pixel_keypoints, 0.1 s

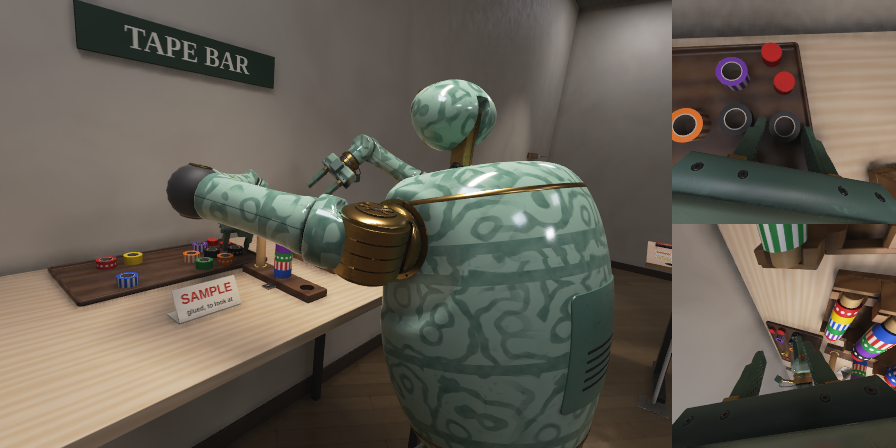R -62 -109 1160, -75 66 -5, 62 68 -38, 52. L -286 61 1030, -33 73 61, 86 -3 50, 50. Base. Camera 345, 8 -97 -22

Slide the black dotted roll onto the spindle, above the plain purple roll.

R508412500 L407485501 B500500500
